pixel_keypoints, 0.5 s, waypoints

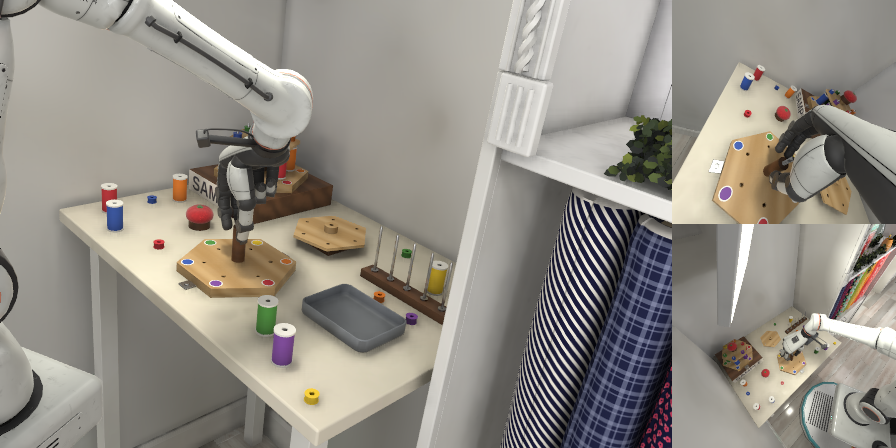R -173 3 1165, -10 91 41, -38 -42 82, 34, tips 21 39 176, 34 94 178, 9 94 178, -14 57 93, -30 55 84. Camera 587, 12 -91 -41

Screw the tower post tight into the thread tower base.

R406408499417510509390497490t500500500i500500500m501500500r500501499l500500500
